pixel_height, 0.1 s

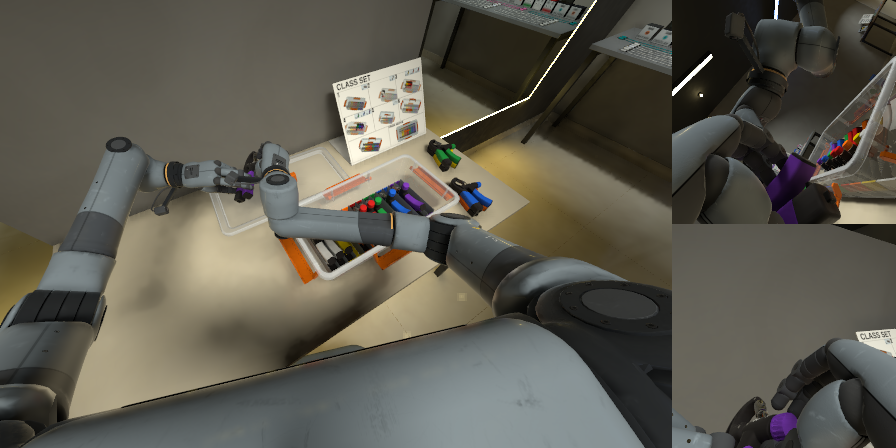R -205 428 484, -56 68 47, 26 -39 88, 29, tips 17 23 124, 25 67 125, 6 70 124, -13 41 66. L -262 471 438, 64 70 32, -76 62 19, 52, tips 16 -12 123, 27 -83 124, 6 -79 124, -14 -42 57. Base. Camera 660, 0 83 56, 100 0 0

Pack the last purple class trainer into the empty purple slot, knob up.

R259164227500500500492t500503500i500495500m500496500r500500500 L240186190500500500485t503468492i499516499m500517495r500501500 B500500500
